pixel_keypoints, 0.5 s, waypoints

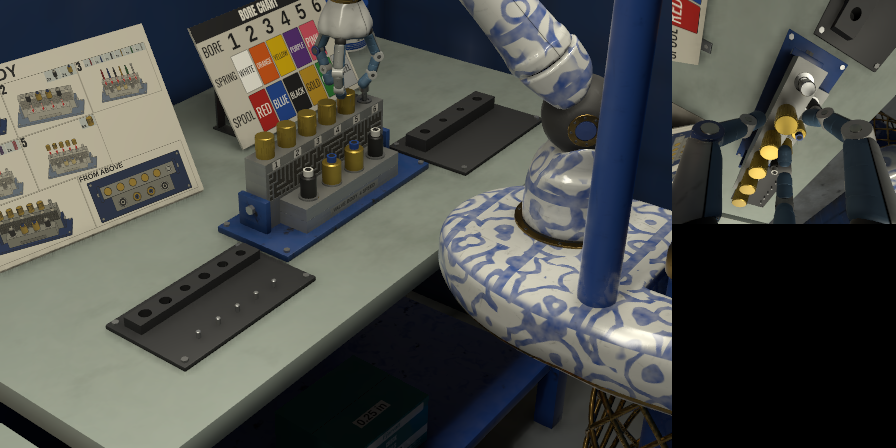R 14 -237 1854, -1 86 52, 75 35 -57, 48, tips 0 -32 146, 29 15 146, -27 17 146. Base. Camera 938, -1 -86 -52

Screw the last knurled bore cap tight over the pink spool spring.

R529137465507227470550248463t500490500i508506501m490505500 B500500500
